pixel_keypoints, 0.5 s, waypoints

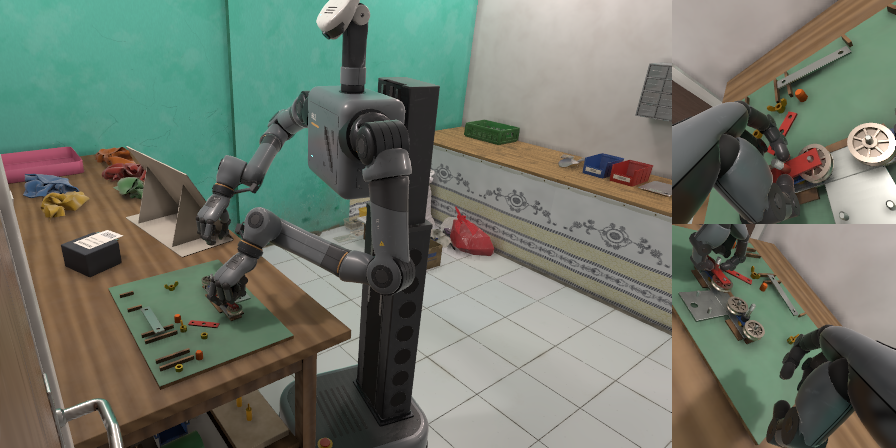R -355 52 1452, -3 92 40, -51 33 -80, 13, tips 17 26 108, 26 66 109, 6 44 75, -13 40 67. L -271 201 1244, -3 91 41, 66 -29 70, 6, tips 17 -28 108, 25 -59 109, 6 -44 64, -14 -43 58. Base. Camera 1511, 3 -92 -40

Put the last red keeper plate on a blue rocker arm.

R371500416377558417371563420t500500500i500500501m500499500r500500500 L380536447389598452378606447t500501500i501493500m500500510r500502508 B500500500
